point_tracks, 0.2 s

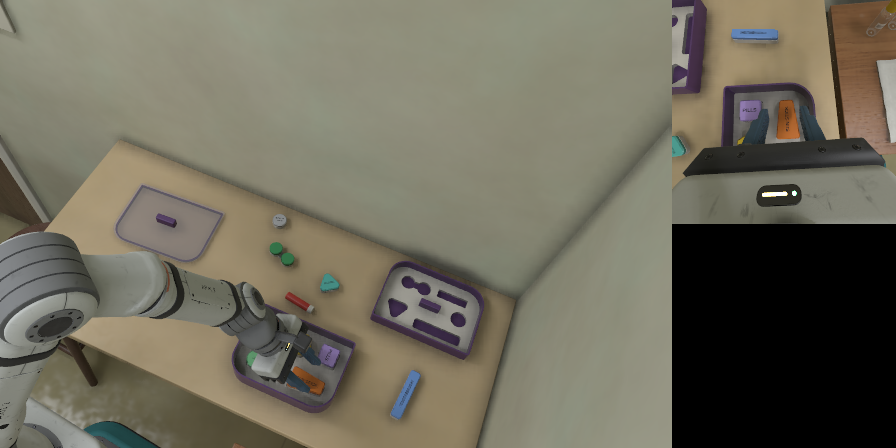R -52 276 1084, 47 63 62, -36 78 -52, 44. Base. Camera 1140, 9 -52 -85
0: (272.1, 339.8, 1.009)
1: (313.6, 356.9, 1.100)
2: (300.5, 388.4, 1.067)
base: (0.000, 0.000, 0.000)

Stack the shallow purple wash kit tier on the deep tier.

0: (288.9, 322.7, 0.998)
1: (328.3, 345.1, 1.085)
2: (318.6, 369.1, 1.059)
